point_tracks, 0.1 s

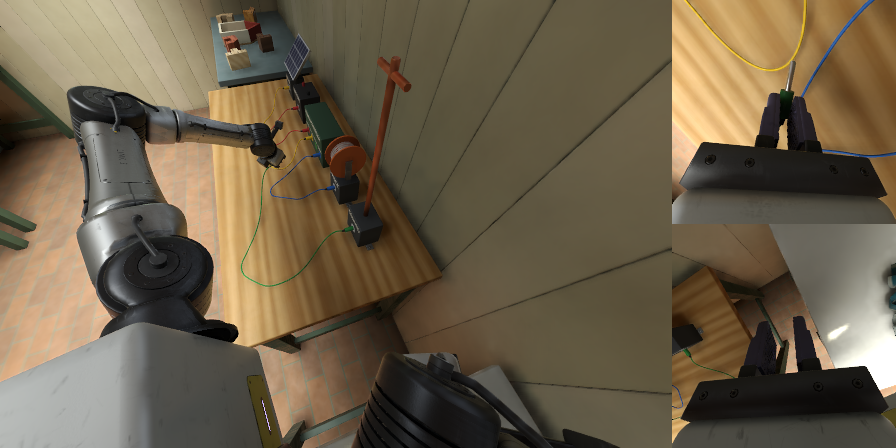R 135 214 269, 48 46 75, 2 84 -54, 23. L -233 -238 850, -3 9 100, 85 52 -3, 13. Base. Head 63 57. Camera 679, 0 -54 -84
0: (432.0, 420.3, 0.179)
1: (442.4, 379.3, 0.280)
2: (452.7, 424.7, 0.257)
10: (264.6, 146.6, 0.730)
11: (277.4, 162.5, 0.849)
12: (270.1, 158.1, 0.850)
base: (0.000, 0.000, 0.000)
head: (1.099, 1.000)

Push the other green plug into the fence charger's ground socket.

0: (432.1, 420.2, 0.179)
1: (442.4, 379.2, 0.280)
2: (452.7, 424.6, 0.257)
10: (268.5, 142.9, 0.747)
11: (280.5, 157.9, 0.866)
12: (276.7, 154.7, 0.867)
